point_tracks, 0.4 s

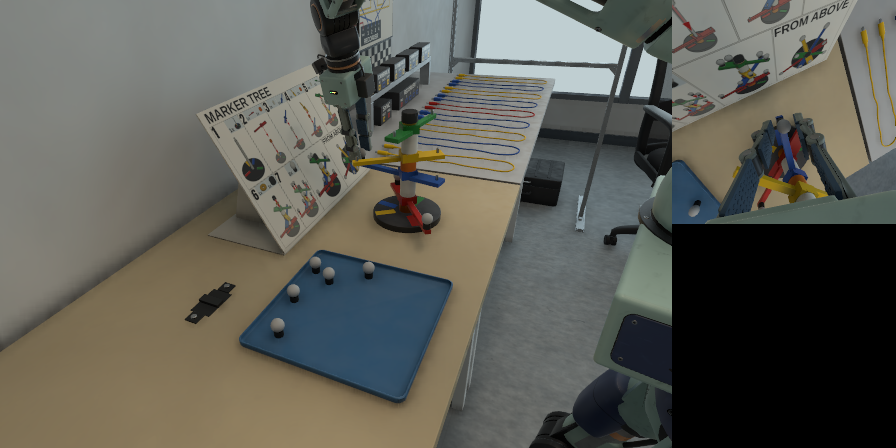R 51 -166 961, 19 72 67, 54 -65 54, 32. Base. Camera 491, -5 -86 -51
0: (349.2, 94.6, 0.881)
1: (352.5, 152.4, 0.947)
2: (365.0, 138.9, 0.975)
base: (0.000, 0.000, 0.000)

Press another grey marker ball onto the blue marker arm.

0: (347.4, 85.8, 0.867)
1: (350.9, 145.0, 0.933)
2: (363.8, 131.7, 0.961)
